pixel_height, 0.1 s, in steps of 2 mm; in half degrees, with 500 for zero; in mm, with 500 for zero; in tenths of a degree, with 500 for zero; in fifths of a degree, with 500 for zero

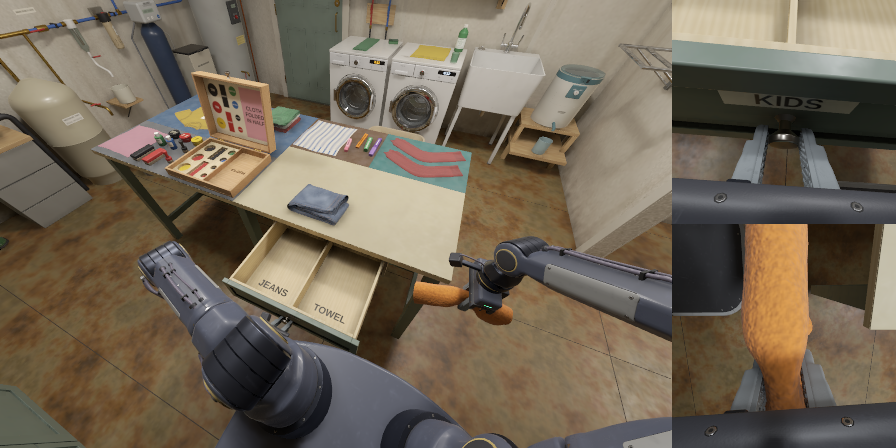R 330 606 249, -8 100 3, 33 0 94, 26. L -181 877 280, 30 70 65, 91 0 -41, 27. Base. Head 24 50. Camera 1563, 0 77 64, 100 0 0

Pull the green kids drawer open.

R463299479500500500499 L282324344499499500473 B500500500
